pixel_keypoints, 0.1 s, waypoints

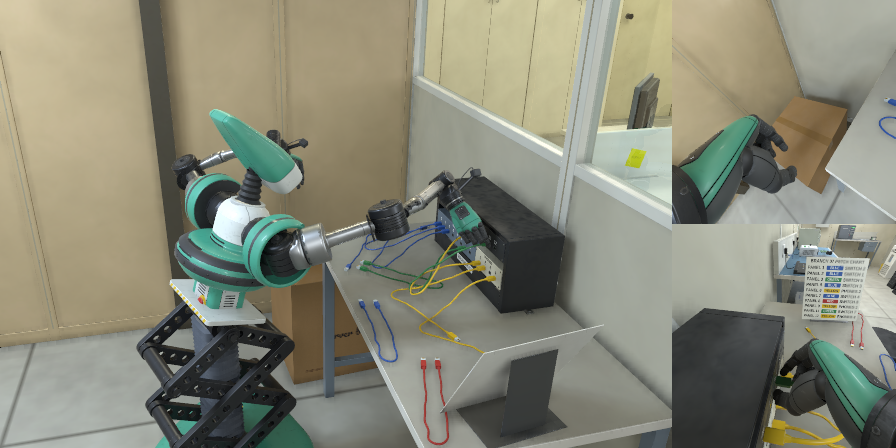R 453 51 1900, 55 73 40, 10 43 -90, 11, tips 13 29 124, 15 66 125, 6 44 72, -10 41 65, -22 39 59. L -133 -150 2322, 21 91 34, -26 39 -88, 14, tips 15 -27 124, 15 -68 126, 6 -43 74, -10 -40 66, -21 -39 59. Base. Camera 1776, 0 -91 -41

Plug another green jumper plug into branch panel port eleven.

R629480500646519502650528498t506497501i500500500m500500501r500499500l501500501 L456392500462439502465437498t500500500i500500500m500500500r500500500l500500500 B500500500
